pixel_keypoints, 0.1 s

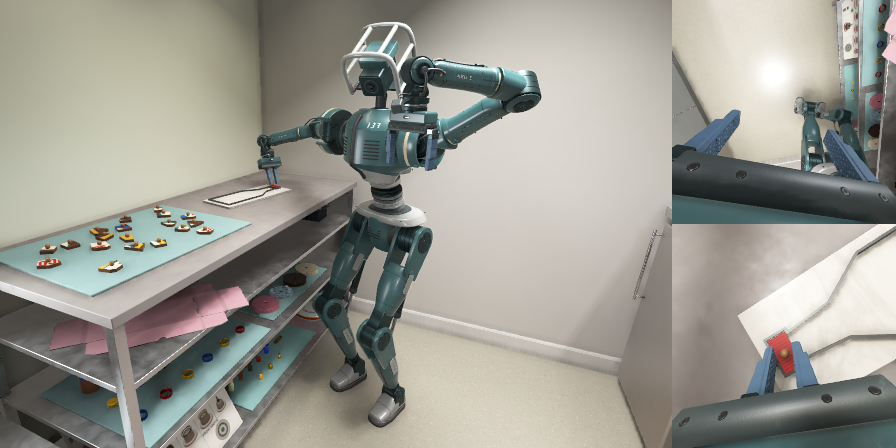R -314 -214 1935, 22 97 -1, -79 18 -58, 22. L 180 -154 946, -3 95 32, -65 -26 71, 110. Base. Camera 1335, 3 -95 -32

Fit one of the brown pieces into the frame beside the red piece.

R431396495440430495433431495 L576331500
